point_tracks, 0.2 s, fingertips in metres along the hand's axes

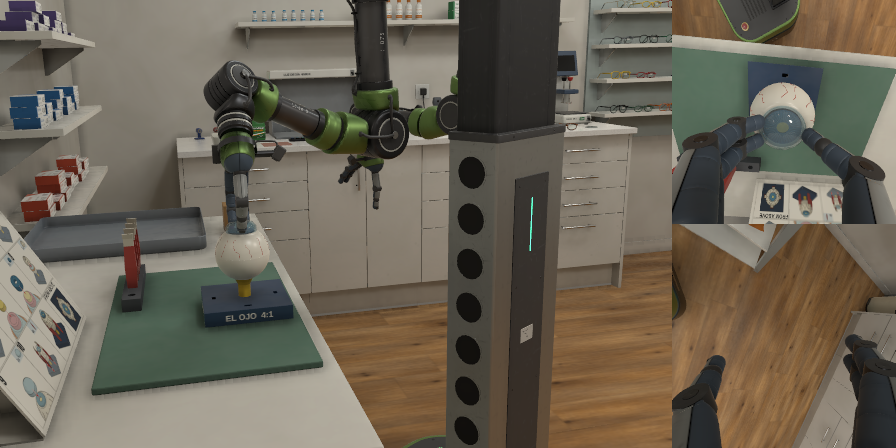R 72 -98 2081, -27 82 51, -63 -55 55, 126, tips 0 -75 146, 12 74 147, -12 74 147. L -167 -7 1205, 1 97 23, 22 22 -95, 39, tips 0 28 145, 12 -28 146, -12 -29 146. Base. Camera 448, -2 -97 -23
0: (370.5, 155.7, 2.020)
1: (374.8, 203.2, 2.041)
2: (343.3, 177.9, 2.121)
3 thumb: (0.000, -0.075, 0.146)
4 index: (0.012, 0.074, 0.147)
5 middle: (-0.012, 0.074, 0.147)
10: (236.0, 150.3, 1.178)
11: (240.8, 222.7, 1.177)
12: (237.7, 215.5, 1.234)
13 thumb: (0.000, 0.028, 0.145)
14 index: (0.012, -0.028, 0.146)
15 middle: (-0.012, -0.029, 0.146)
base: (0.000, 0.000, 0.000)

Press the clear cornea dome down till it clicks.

0: (370.2, 155.5, 2.019)
1: (374.7, 203.0, 2.040)
2: (343.1, 177.7, 2.121)
10: (236.9, 161.6, 1.183)
11: (242.0, 232.6, 1.190)
12: (239.7, 226.8, 1.232)
13 thumb: (0.000, 0.022, 0.144)
14 index: (0.012, -0.023, 0.146)
15 middle: (-0.012, -0.024, 0.146)
